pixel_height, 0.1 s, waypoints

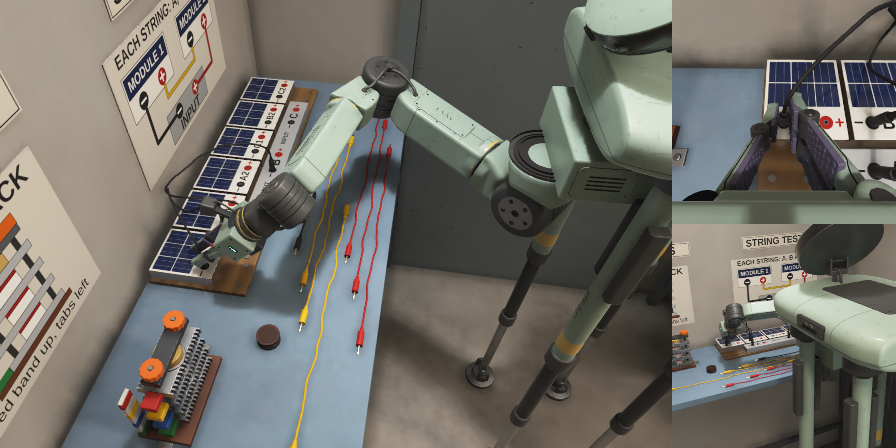R -255 737 600, -70 70 12, 17 0 99, 11. Camera 806, 0 74 68, 100 1 0

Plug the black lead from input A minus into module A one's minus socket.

R202255067499501498491
